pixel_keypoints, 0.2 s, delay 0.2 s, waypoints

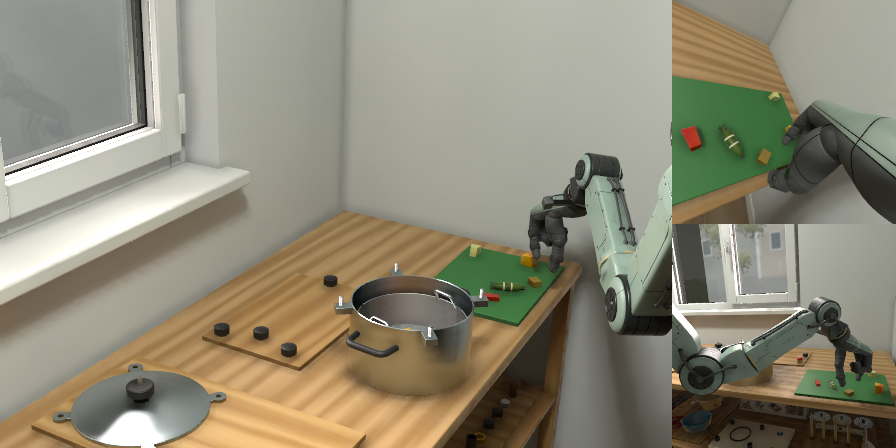R 444 72 2012, -2 93 37, -30 -36 88, 31, tips 19 22 149, 20 91 150, 8 52 89, -13 48 80. Base. Camera 1662, 2 -93 -37

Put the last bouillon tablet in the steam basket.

R708477503707562505698550502t500504500i499495500m500500500r500500499 B500500499
